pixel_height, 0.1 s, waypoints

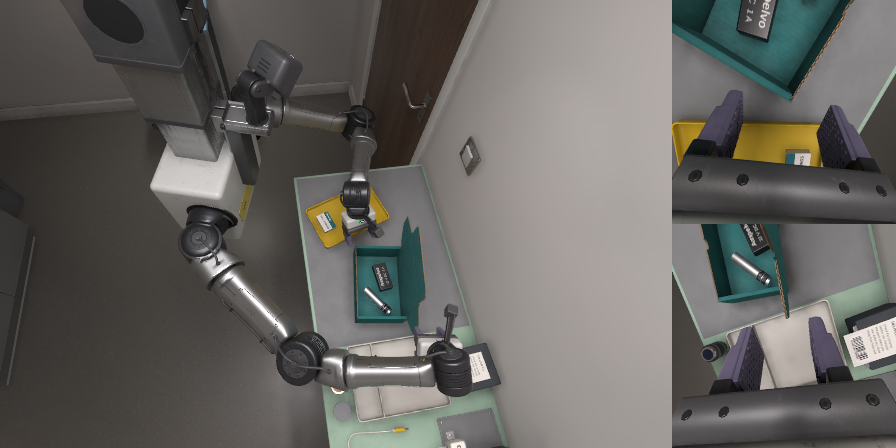R 285 940 128, 1 85 52, 100 -1 -1, 45. L 139 1081 453, 15 91 -37, -93 0 -37, 72. Base. Camera 1220, 5 91 41, 100 -6 0

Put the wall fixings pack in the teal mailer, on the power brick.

R427335280500501500500 L337217111500499501500 B500500500
